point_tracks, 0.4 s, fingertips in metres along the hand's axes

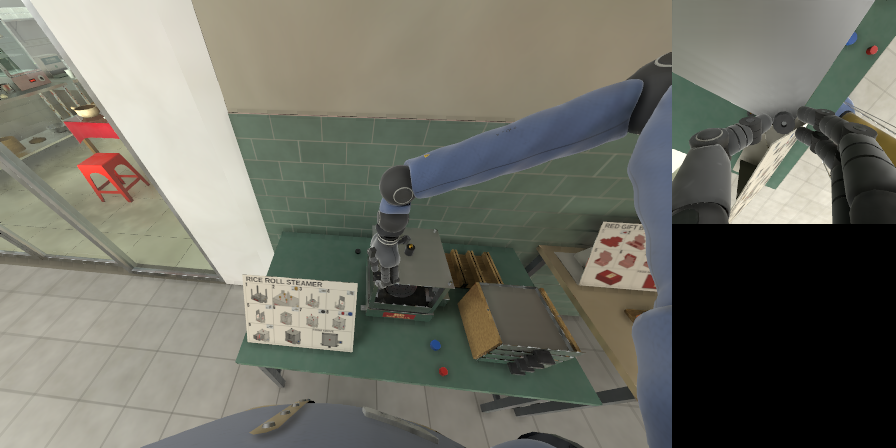R 145 168 757, 0 70 71, 35 67 -66, 32, tips 0 -28 177, 15 26 178, -15 27 178. Base. Camera 977, 0 -70 -71
0: (383.2, 251.1, 0.671)
1: (374.3, 266.7, 0.774)
2: (381.7, 279.1, 0.740)
3 thumb: (0.000, -0.028, 0.177)
4 index: (0.015, 0.026, 0.178)
5 middle: (-0.015, 0.027, 0.178)
base: (0.000, 0.000, 0.000)

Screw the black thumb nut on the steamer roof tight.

0: (383.3, 251.2, 0.670)
1: (370.7, 270.3, 0.763)
2: (385.4, 275.7, 0.748)
3 thumb: (0.000, -0.028, 0.176)
5 middle: (-0.015, 0.026, 0.178)
